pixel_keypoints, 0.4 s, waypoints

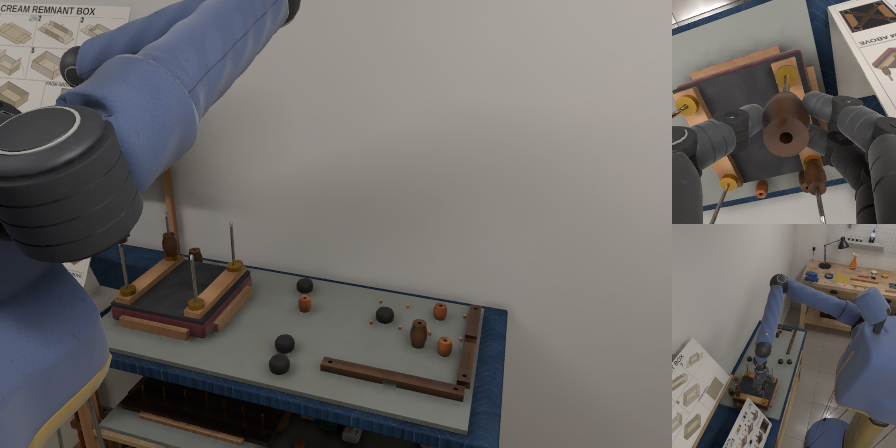R -505 4 1280, 1 92 40, -79 -24 57, 29, tips 0 -27 176, 15 24 178, -15 25 178. Base. Camera 801, 1 -91 -41

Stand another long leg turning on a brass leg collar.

R274434503286510506279504499t500508498i500494498m500494498 B500500500
